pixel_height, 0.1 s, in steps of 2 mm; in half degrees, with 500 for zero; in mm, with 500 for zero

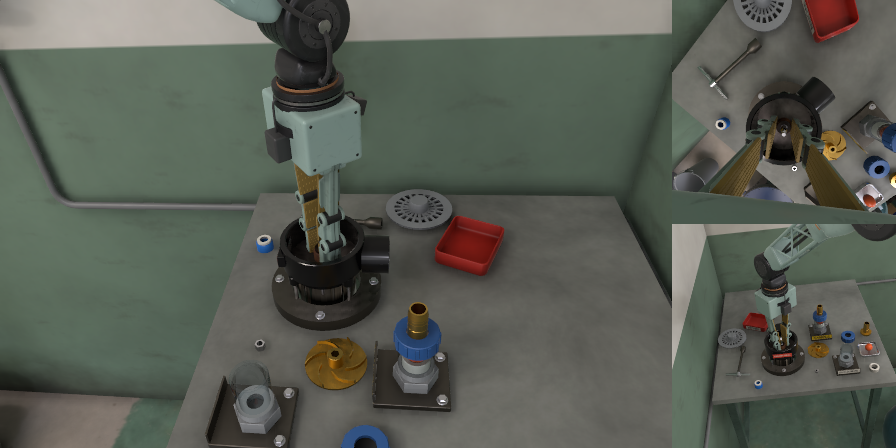R -52 528 635, 0 100 0, 51 0 -86, 28. Camera 1426, -4 61 79, 100 6 0

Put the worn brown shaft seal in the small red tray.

R321235456500500500472
